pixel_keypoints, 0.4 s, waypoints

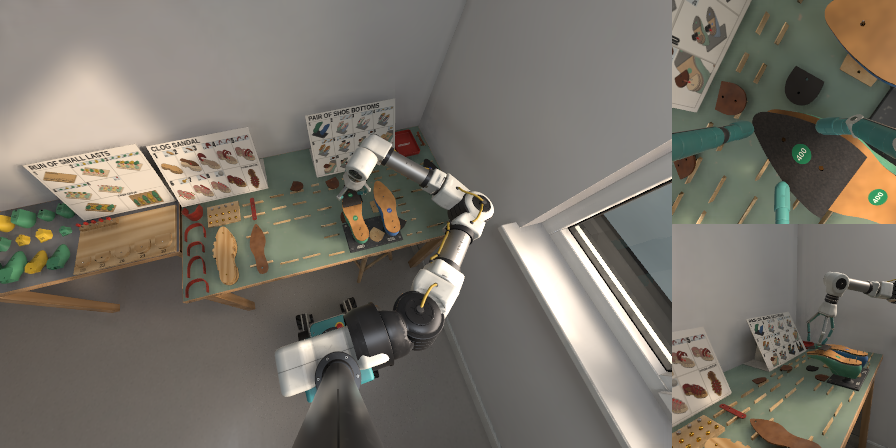R 56 -143 1060, -7 13 99, 25 96 -11, 69, tips 0 -39 200, 37 20 199, -37 19 199. Base. Camera 1879, 0 -40 -91

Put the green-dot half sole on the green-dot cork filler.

R516437507510438505515462506i497500500m504499500 B500500500
